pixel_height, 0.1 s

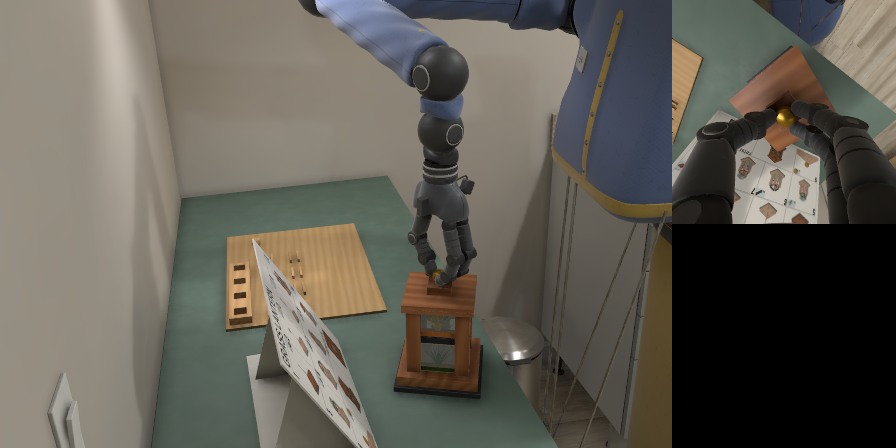R 151 627 1153, -1 100 -1, 61 0 -79, 17, tips 0 -21 176, 15 19 178, -15 18 178. Base. Camera 850, -2 41 91, 100 6 0

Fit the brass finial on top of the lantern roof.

R439269223500543500485t500509497i500495498m500493498 B500500500
